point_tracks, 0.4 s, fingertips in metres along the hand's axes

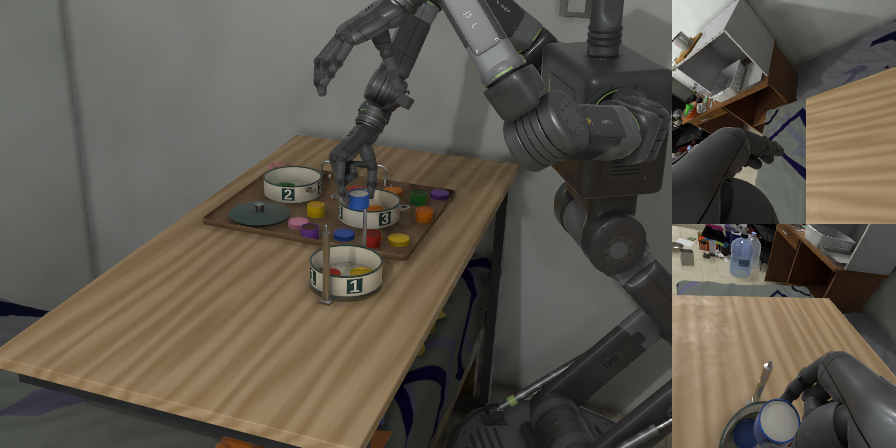R 43 -58 1677, 15 98 14, -88 19 -43, 23, tips 15 20 124, 15 71 125, 6 45 63, -10 43 56, -22 42 51. L 37 -216 1315, -1 91 41, 100 -3 8, 96, tips 15 12 123, 21 -106 124, 4 -106 125, -13 -107 122, -28 -104 102. Base. Camera 832, 1 -91 -41
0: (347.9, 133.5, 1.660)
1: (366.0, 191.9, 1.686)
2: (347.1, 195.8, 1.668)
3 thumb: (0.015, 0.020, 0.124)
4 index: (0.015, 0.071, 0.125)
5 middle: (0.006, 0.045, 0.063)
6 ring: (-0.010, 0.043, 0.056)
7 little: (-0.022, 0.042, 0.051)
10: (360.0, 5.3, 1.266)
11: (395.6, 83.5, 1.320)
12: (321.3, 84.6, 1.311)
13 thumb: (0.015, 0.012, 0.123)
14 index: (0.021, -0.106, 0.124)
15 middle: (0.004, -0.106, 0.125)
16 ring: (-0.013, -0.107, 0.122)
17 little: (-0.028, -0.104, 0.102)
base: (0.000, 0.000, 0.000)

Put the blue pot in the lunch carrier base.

0: (347.7, 135.9, 1.656)
1: (360.4, 195.8, 1.676)
2: (347.3, 197.6, 1.667)
3 thumb: (0.016, 0.035, 0.121)
4 index: (0.017, 0.058, 0.122)
5 middle: (0.006, 0.045, 0.062)
7 little: (-0.021, 0.042, 0.051)
10: (359.2, 4.9, 1.268)
11: (394.8, 83.0, 1.321)
12: (320.6, 84.1, 1.312)
